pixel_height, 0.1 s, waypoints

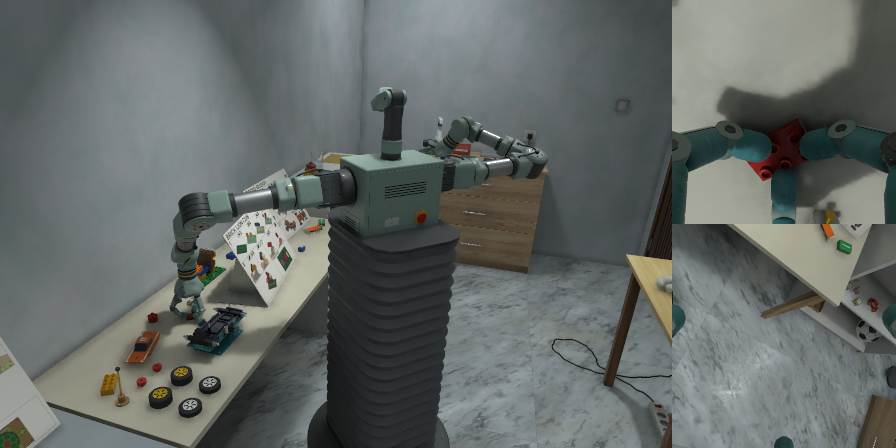R 372 508 1892, -49 81 33, 32 -19 93, 142, tips 0 -82 147, 71 41 147, -71 41 147. L -477 893 1395, 0 100 0, -91 0 -41, 22, tips 0 20 133, 16 -9 133, -16 -9 133. Base. Camera 901, 1 37 93, 100 -2 0

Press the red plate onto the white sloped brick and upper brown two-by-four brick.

R424170393500500500500m500500500 L190300058499499499485t500483488i478513480m522513480 B500500500
